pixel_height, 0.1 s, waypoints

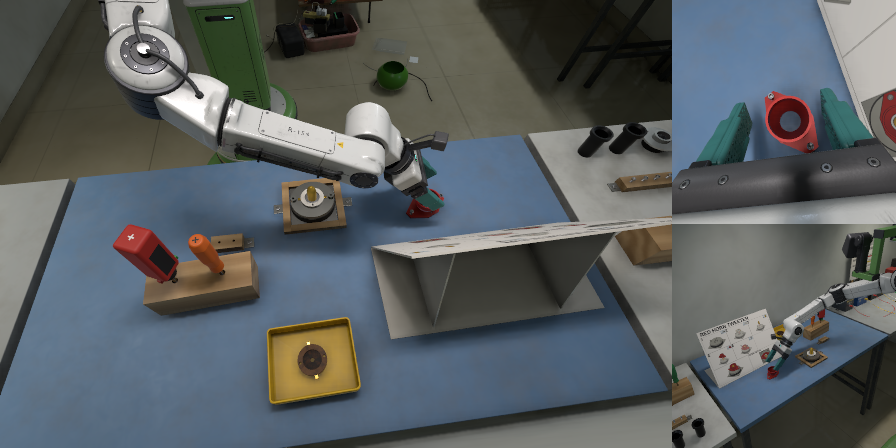R 201 570 436, 68 74 2, 3 0 -100, 74. Base. Camera 638, -1 85 52, 100 1 0

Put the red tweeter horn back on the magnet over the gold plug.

R430191053500500500500 B500500500
